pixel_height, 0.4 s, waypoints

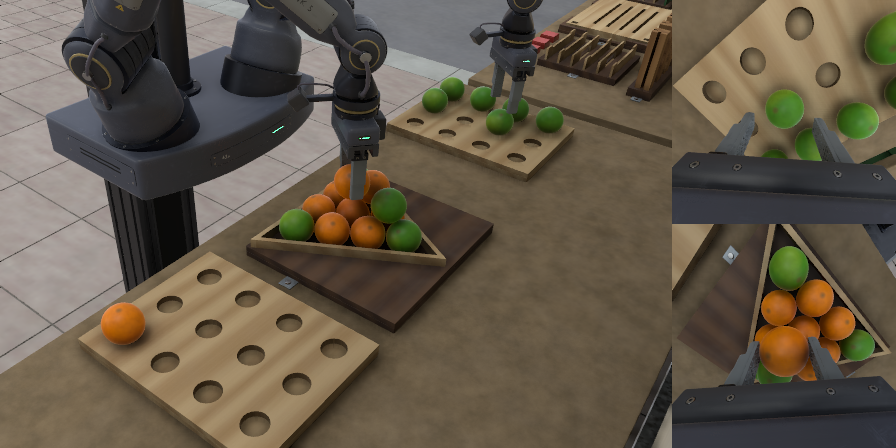R 44 570 911, 0 100 0, -23 0 97, 56. L 374 604 1305, 0 100 0, -23 0 97, 70. Base. Camera 701, 2 58 81, 100 -3 0

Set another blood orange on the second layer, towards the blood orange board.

R349194102500500500498 L503098096 B500500500
